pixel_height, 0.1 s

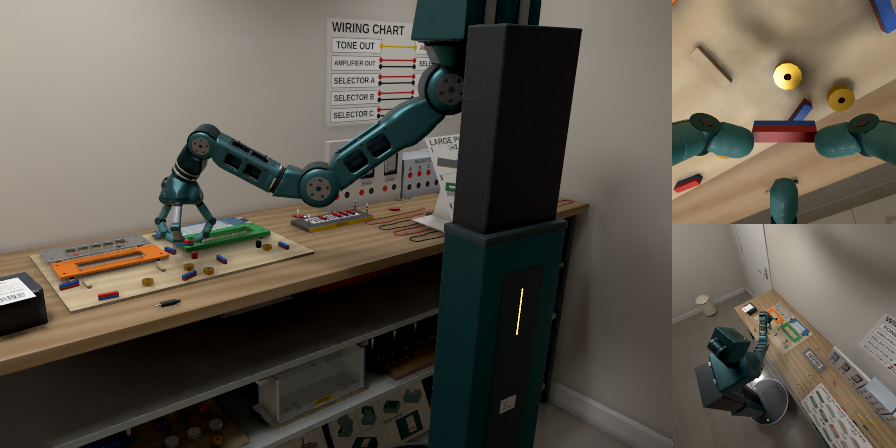R -342 419 1191, 1 99 -17, 89 -9 -45, 38, tips 0 -31 137, 27 15 137, -17 10 132. Base. Camera 503, 1 29 96, 100 -2 0

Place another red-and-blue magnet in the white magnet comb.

R183242085500500500485t500508496i491495495m499500500 B496500459
